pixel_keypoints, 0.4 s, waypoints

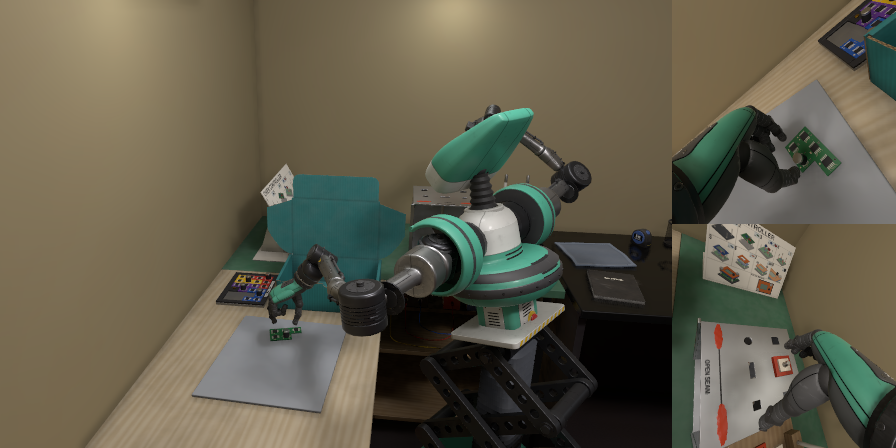R 416 -188 1899, -1 94 35, -72 -25 65, 96, tips 15 -12 123, 21 106 124, 4 106 125, -13 107 122, -28 104 102. L -141 262 1508, -1 94 34, 99 5 -9, 26, tips 15 -18 124, 15 -75 125, 7 -44 74, -10 -41 66, -22 -39 60. Base. Camera 828, 1 -94 -34

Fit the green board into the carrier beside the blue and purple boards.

R622366500 L448588503455647503442646502t500495500i500505500m499500499r500500500l500500500 B500500500
